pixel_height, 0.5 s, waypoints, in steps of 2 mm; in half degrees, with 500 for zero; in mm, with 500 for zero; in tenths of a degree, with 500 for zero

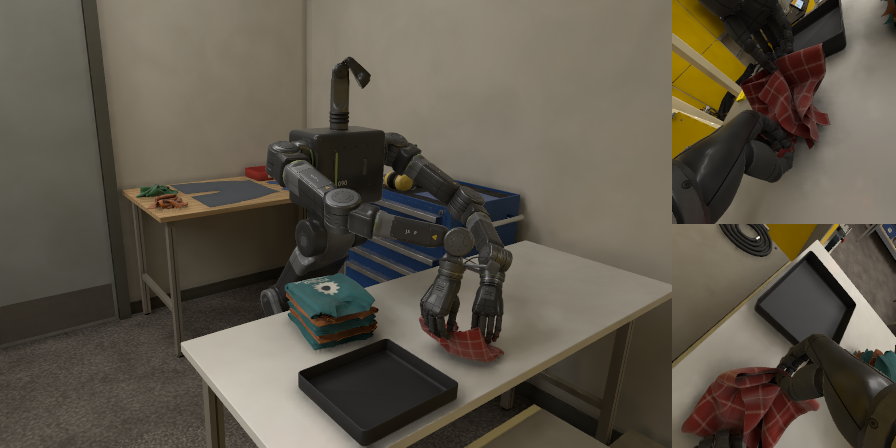R 283 598 1096, 25 94 23, -71 34 -62, 0, tips 16 45 122, 21 59 126, 4 57 125, -13 52 122, -28 54 109. L 388 668 1194, -4 99 -10, 37 11 92, 8, tips 16 -39 121, 21 -60 124, 4 -65 124, -12 -63 121, -28 -64 109. Base. Camera 1482, 0 29 96, 100 -2 0

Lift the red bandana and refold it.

R447330442t502513494i499486495m500495498r500500500 L476336407500500500492t500490497i499508499m500507499r500506500l500505500 B500500500
